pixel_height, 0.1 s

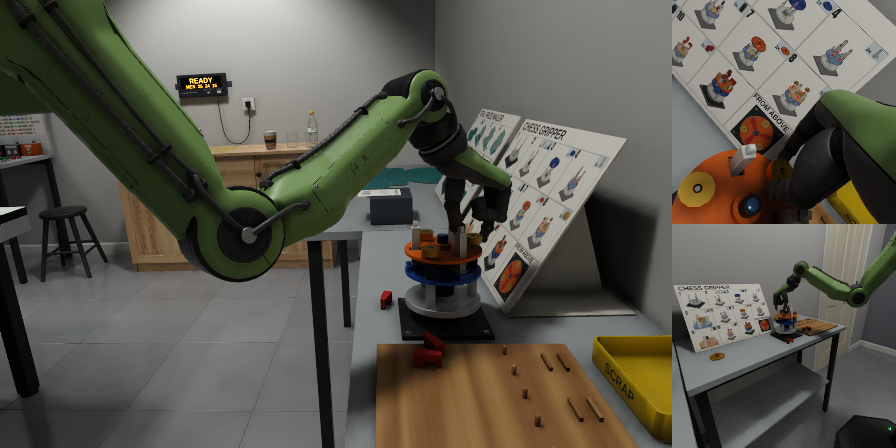R 190 216 663, -1 100 1, 96 1 28, 9, tips 15 29 124, 16 63 126, 6 44 70, -10 40 62. Base. Camera 352, -1 27 96, 100 5 0

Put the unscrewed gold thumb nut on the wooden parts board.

R473231140500500500491t501513496i502487496m500500497r500500497 B500500500
